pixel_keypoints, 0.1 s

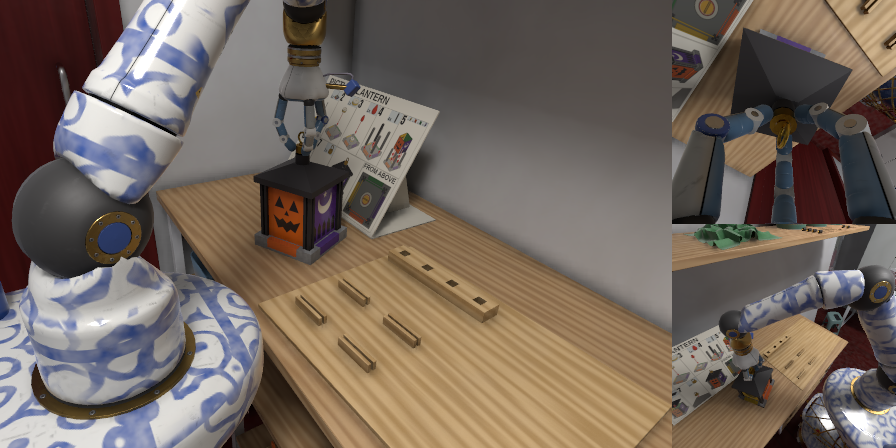R -64 -152 897, -5 89 46, -67 31 -67, 26, tips 0 -21 147, 18 10 146, -17 10 147. Base. Camera 496, 5 -89 -46

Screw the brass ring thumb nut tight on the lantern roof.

R467285500472379493459383507t500499500i497498500m505497500 B500500500
